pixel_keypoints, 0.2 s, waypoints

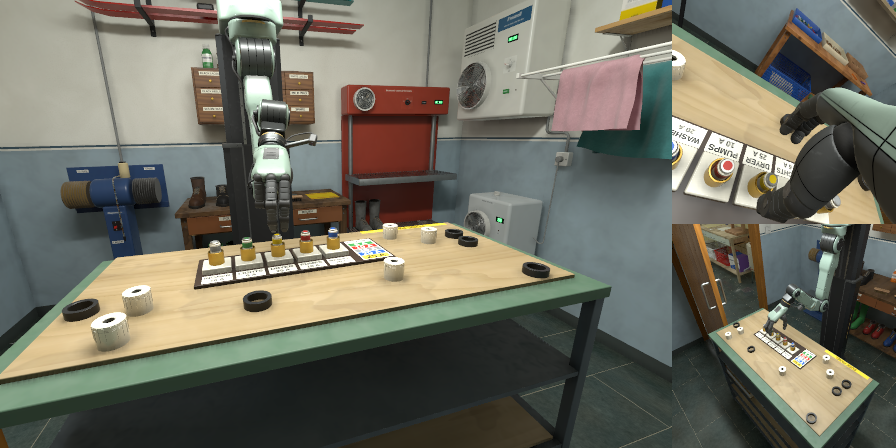R -124 -14 712, 0 97 24, 9 24 -97, 85, tips 20 6 149, 30 111 150, 8 109 150, -13 48 79. Base. Camera 300, -2 -96 -27

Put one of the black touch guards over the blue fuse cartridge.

R465408515466481506468495528t500505500i500491500m500492500r500500500 B500500500
